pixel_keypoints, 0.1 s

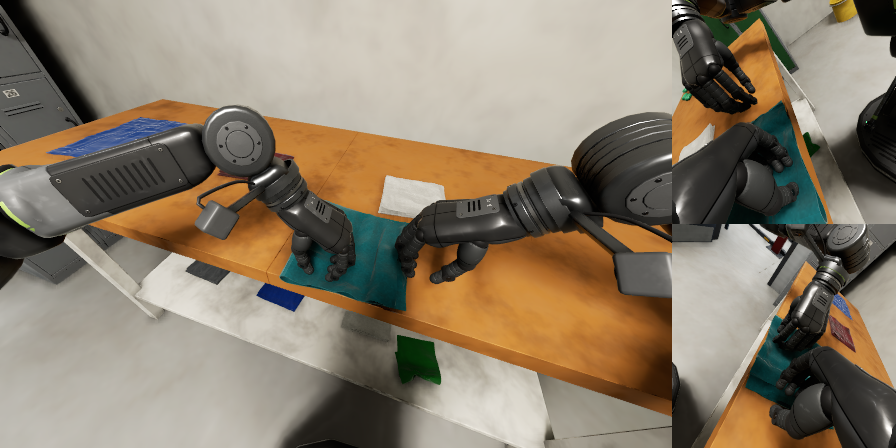R 129 70 334, -8 71 70, -92 -32 21, 20, tips 15 31 124, 21 66 125, 4 66 125, -12 66 121, -28 67 109. L -25 75 375, -11 71 69, -98 -19 3, 20, tips 15 -29 124, 21 -64 125, 4 -64 126, -13 -65 121, -27 -67 109. Head -10 30. Camera 1211, 4 -72 -69

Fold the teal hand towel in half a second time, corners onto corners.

R615500469588596480564581476t500499500i500501500m500499500r500499500l500500500 L490490509470566506496574506t500500500i500496501m500500501r500500500l500501500 E499500
